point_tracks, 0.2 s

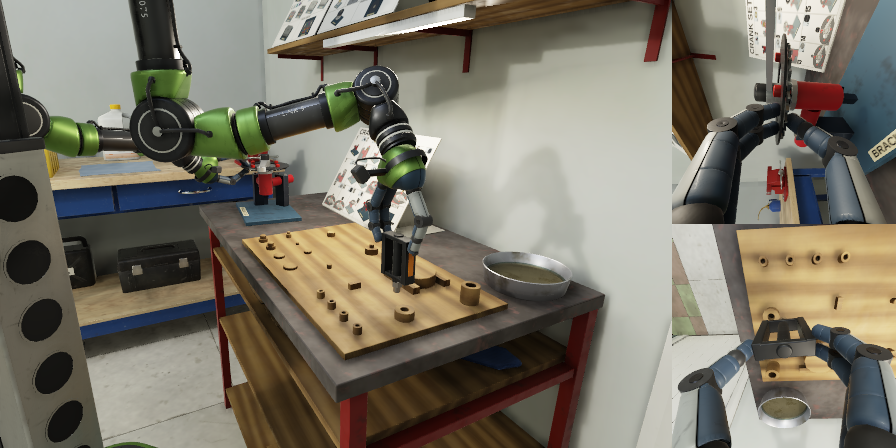R 102 24 684, 0 96 30, -51 -25 82, 60, tips 0 -39 145, 12 38 146, -12 39 147. L -286 -174 1281, 81 -9 58, -8 96 25, 4, tips 0 10 145, 12 -11 146, -12 -11 146. Base. Camera 1223, 1 -95 -30
0: (400.2, 165.2, 0.648)
1: (412.9, 244.8, 0.651)
2: (382.3, 231.0, 0.717)
3: (0.000, -0.039, 0.145)
4: (0.012, 0.038, 0.146)
5: (-0.012, 0.039, 0.147)
10: (204.5, 167.3, 1.211)
11: (242.8, 170.8, 1.284)
12: (243.0, 163.2, 1.278)
13: (0.000, 0.010, 0.145)
14: (0.012, -0.011, 0.146)
15: (-0.012, -0.011, 0.146)
base: (0.000, 0.000, 0.000)

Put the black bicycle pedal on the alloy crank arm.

0: (376.5, 143.9, 0.692)
1: (387.9, 217.0, 0.703)
2: (362.0, 209.0, 0.752)
3: (0.000, -0.023, 0.142)
4: (0.012, 0.025, 0.145)
5: (-0.012, 0.025, 0.145)
10: (204.5, 167.2, 1.212)
11: (242.9, 170.1, 1.284)
12: (243.0, 163.7, 1.279)
13: (0.000, -0.001, 0.141)
14: (0.012, -0.004, 0.143)
15: (-0.012, -0.003, 0.142)
